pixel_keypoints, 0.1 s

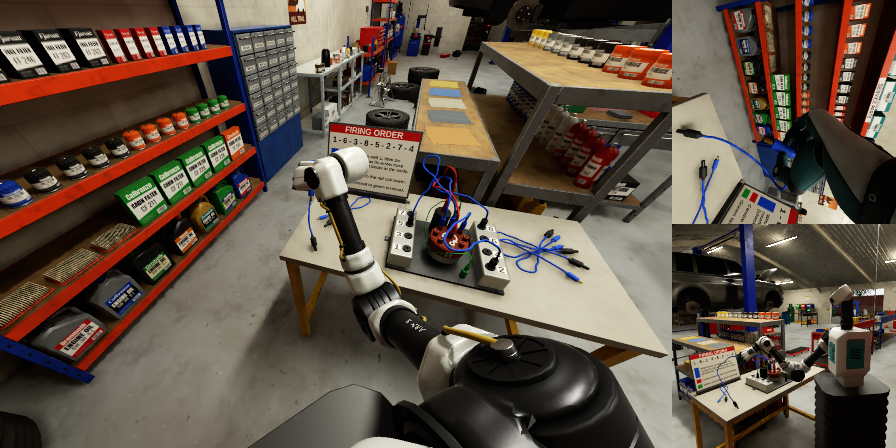R -73 -106 698, 3 3 100, -100 -3 3, 3, tips 18 34 106, 18 58 108, 6 45 63, -10 43 56, -22 42 51. Base. Head -30 42. Camera 725, 0 -74 -67

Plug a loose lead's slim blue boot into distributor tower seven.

R468432500477446500472446500t502521487i506476482m500500500r500500500l501500500 B500500500
